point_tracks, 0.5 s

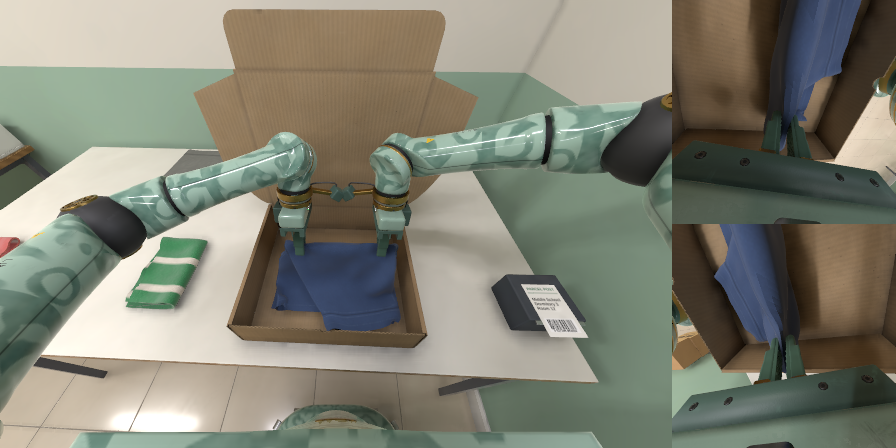R 105 58 519, -1 81 58, 4 -58 81, 7. L -82 54 521, -1 82 57, -5 56 -82, 10. Base. Head 0 49. Camera 566, 0 -66 -75
0: (387.6, 203.0, 0.450)
1: (380.9, 251.9, 0.508)
2: (379.4, 243.9, 0.530)
10: (295.0, 201.0, 0.453)
11: (298.5, 250.7, 0.508)
12: (300.7, 242.3, 0.533)
base: (0.000, 0.000, 0.000)
head: (-0.001, 0.851)

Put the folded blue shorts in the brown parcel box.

0: (385.8, 202.7, 0.465)
1: (379.5, 249.8, 0.524)
2: (378.2, 243.0, 0.544)
10: (296.3, 201.4, 0.468)
11: (299.7, 248.8, 0.526)
12: (301.5, 241.9, 0.547)
